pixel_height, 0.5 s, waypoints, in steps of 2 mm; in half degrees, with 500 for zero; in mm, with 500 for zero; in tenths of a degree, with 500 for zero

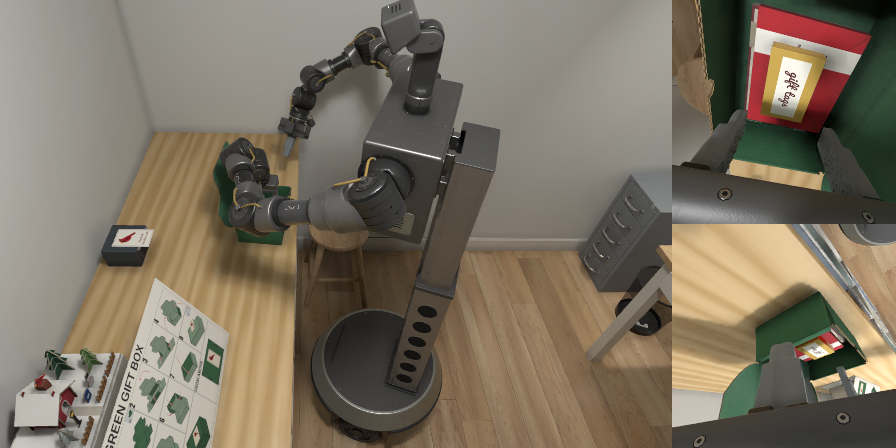R -131 1026 1380, -28 82 -50, 88 0 -48, 0. L -194 1064 1169, 2 95 31, -100 0 7, 68. Base. Camera 1976, 4 71 70, 100 -5 0

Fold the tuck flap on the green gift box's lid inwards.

R286152475500500500501 L263197456500500500500 B469499547
